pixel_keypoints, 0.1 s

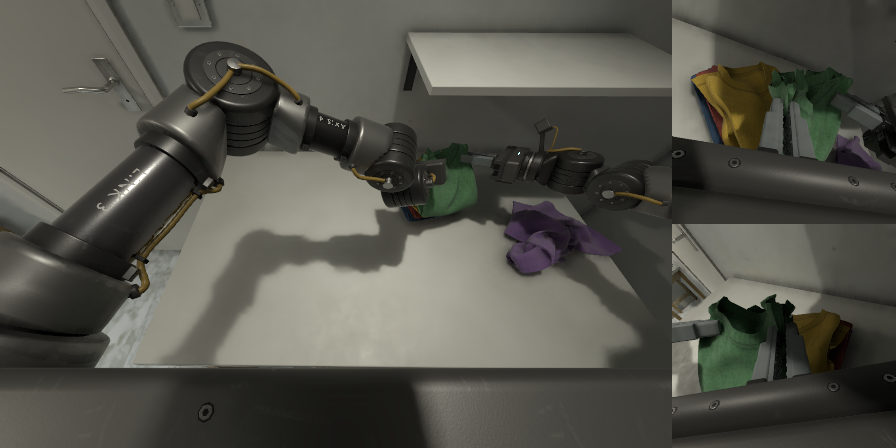R 340 -173 626, -73 -31 60, 67 -48 57, 7. L 223 -146 604, 47 -38 80, 86 1 -50, 5. Base. Head 0 54. Camera 573, 0 -58 -81

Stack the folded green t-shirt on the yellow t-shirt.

R676405528620401528625395535 L574422535586409537579411530 E500500
